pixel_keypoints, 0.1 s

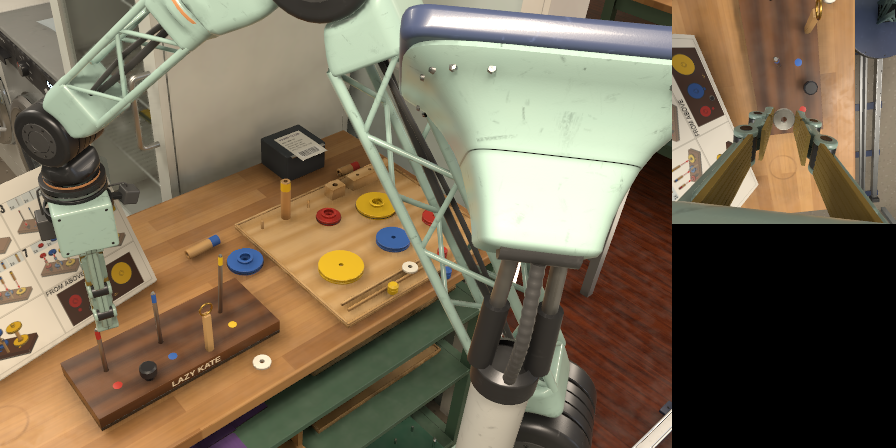R -376 136 1163, -3 79 62, 42 57 -70, 32. Base. Camera 1012, 4 -79 -62

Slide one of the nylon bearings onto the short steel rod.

R246546495259625486261638505
